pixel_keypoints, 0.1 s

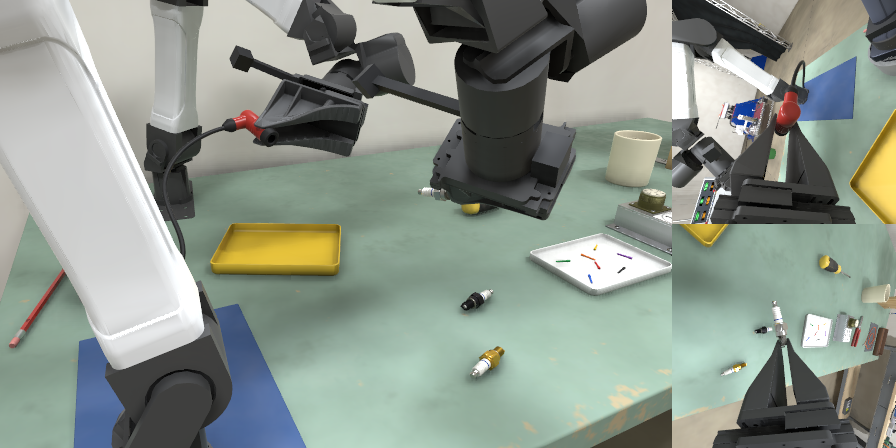R 124 -32 485, 29 46 84, 51 -82 27, 9. L -83 -106 545, -32 60 -74, -18 73 66, 19. Camera 1124, 0 -91 -41

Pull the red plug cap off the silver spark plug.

R610339499620466500629436497 L465297500423370491426330498
